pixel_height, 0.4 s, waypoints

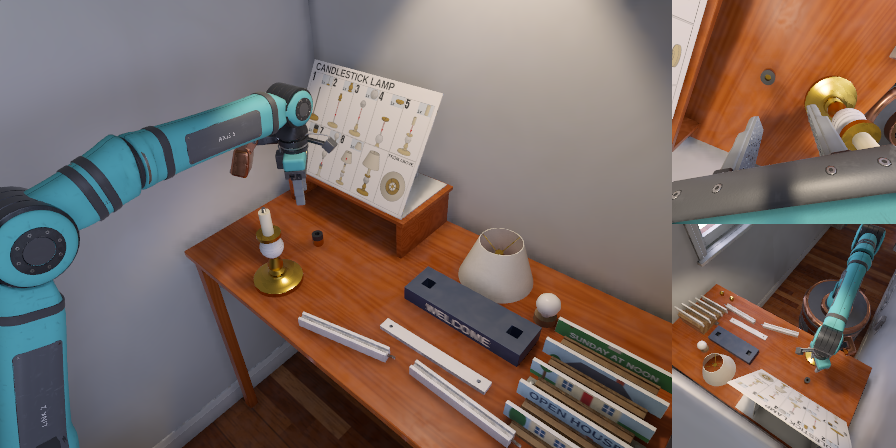R -136 627 938, 0 100 -1, 0 -1 -100, 52. Base. Camera 816, -5 61 79, 100 8 0

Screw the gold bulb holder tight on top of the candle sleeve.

R315222071501506499500
